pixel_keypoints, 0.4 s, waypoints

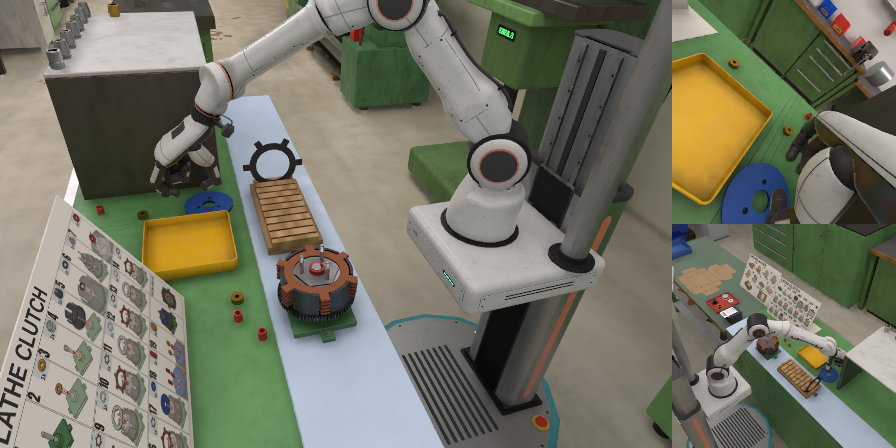R -354 -75 1145, 5 73 68, -95 24 -19, 29, tips 23 32 155, 23 101 156, 9 62 105, -14 57 94, -30 56 85. Base. Camera 1498, 4 -81 -59

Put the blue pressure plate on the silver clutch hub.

R344394507365454502348461498t500500500i500501500m500500500r500500500l500500500 B500500500
